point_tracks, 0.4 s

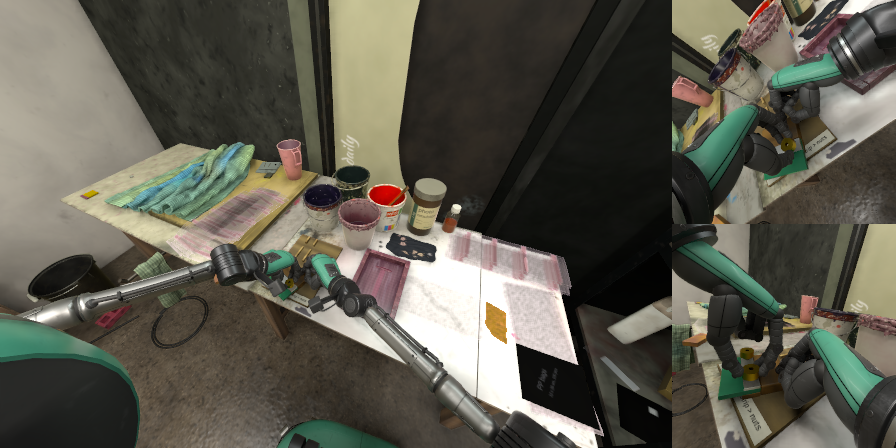R -96 141 672, -63 31 72, -16 -95 27, 0, tips 21 44 81, 18 46 124, 6 44 75, -10 40 66, -22 38 60. L -131 160 634, 4 72 69, -53 61 -60, 16, tips 14 -32 123, 24 -64 126, 6 -63 125, -10 -40 60, -21 -40 54. Base. Camera 595, -4 -73 -69
0: (326.8, 264.0, 0.586)
1: (302.5, 274.8, 0.669)
2: (301.7, 267.9, 0.675)
3: (0.021, 0.044, 0.081)
4: (0.018, 0.046, 0.124)
5: (0.006, 0.044, 0.075)
6: (-0.010, 0.040, 0.066)
7: (-0.022, 0.038, 0.060)
10: (278.3, 253.8, 0.550)
11: (283.2, 286.2, 0.623)
12: (291.8, 276.2, 0.644)
13: (0.014, -0.032, 0.123)
14: (0.024, -0.064, 0.126)
15: (0.006, -0.063, 0.125)
16: (-0.010, -0.040, 0.060)
17: (-0.021, -0.040, 0.054)
base: (0.000, 0.000, 0.000)

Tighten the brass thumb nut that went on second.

0: (327.4, 266.0, 0.592)
1: (303.6, 276.8, 0.676)
2: (302.8, 269.9, 0.681)
3: (0.021, 0.044, 0.080)
4: (0.017, 0.047, 0.124)
6: (-0.010, 0.040, 0.067)
7: (-0.022, 0.039, 0.061)
10: (276.9, 254.3, 0.552)
11: (282.9, 283.0, 0.632)
12: (290.4, 279.9, 0.638)
13: (0.018, -0.049, 0.117)
14: (0.021, -0.050, 0.121)
15: (0.006, -0.052, 0.120)
16: (-0.010, -0.041, 0.057)
17: (-0.021, -0.041, 0.052)
